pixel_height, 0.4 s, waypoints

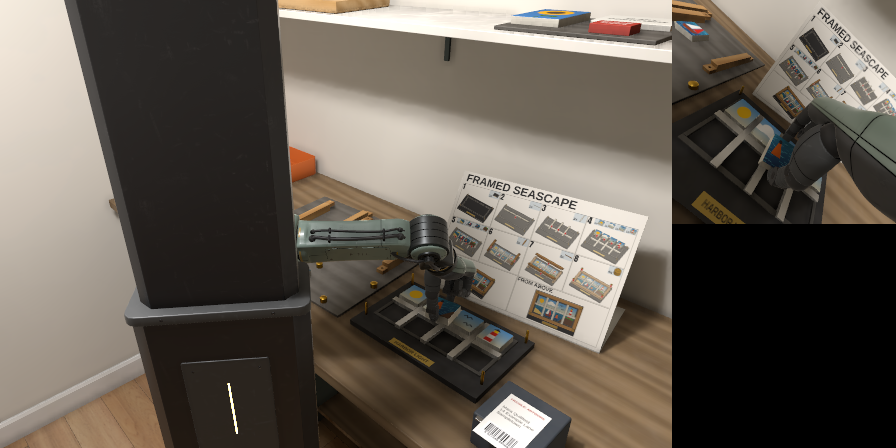R 210 696 918, 0 100 1, 62 0 78, 33, tips 19 20 149, 19 90 150, 8 54 76, -14 52 67. Base. Camera 782, -1 47 88, 100 3 0

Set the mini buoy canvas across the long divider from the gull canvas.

R445327062499516500485t501511499i501490499m500499501r500500500 B500500500
